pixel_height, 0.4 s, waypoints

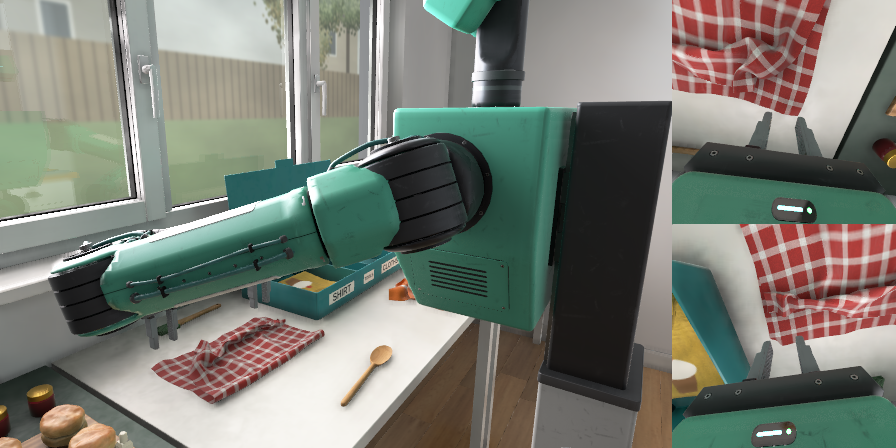R -200 481 1107, 0 100 -1, -57 0 -82, 35. L -374 478 896, 1 100 0, -57 1 -82, 35. Base. Camera 543, 0 24 97, 100 0 0

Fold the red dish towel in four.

R258304049500500500500 L160346047500500500500 B500500500
